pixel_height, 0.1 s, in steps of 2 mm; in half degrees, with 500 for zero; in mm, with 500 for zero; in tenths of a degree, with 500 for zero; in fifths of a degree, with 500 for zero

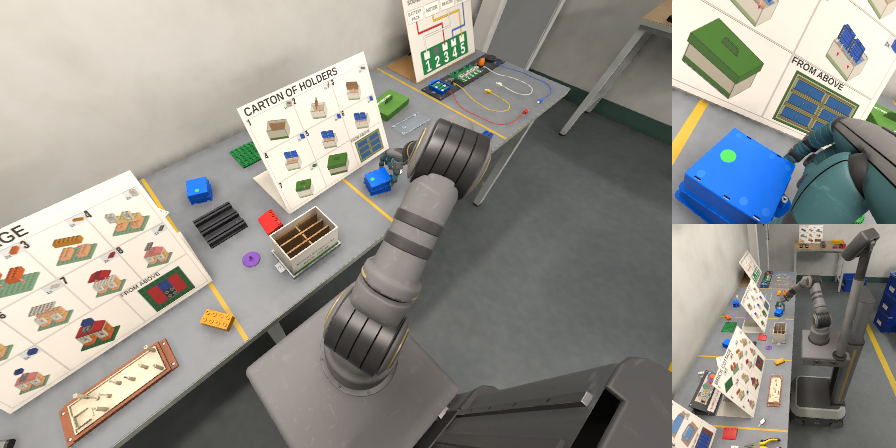R 149 623 617, -19 98 -7, -34 0 94, 39, tips 13 4 104, 13 73 105, 5 37 60. Base. Head -40 55. Camera 1467, 0 82 57, 100 0 0

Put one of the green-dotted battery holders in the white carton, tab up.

R385166439509499475497t500502500i500497500m500500500 B500500500
